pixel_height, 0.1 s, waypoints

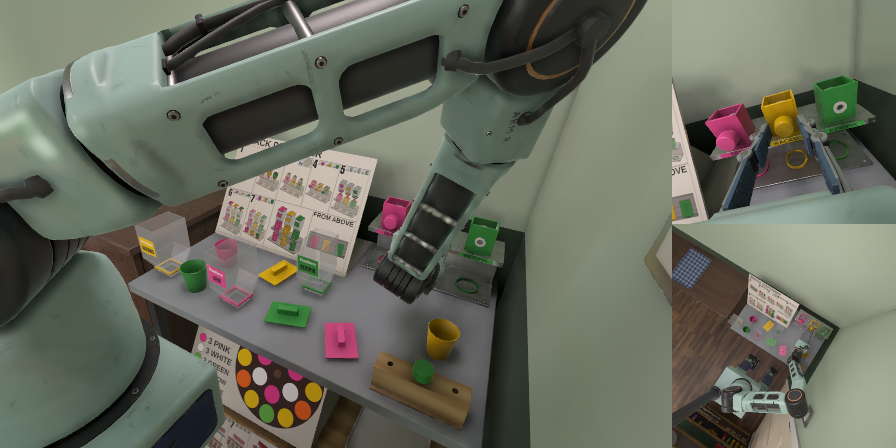R 231 357 632, 42 25 87, 90 0 -44, 46. Base. Camera 506, 2 48 88, 100 -5 0

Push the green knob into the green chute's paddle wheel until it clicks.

R431235148500501500500 B500500500
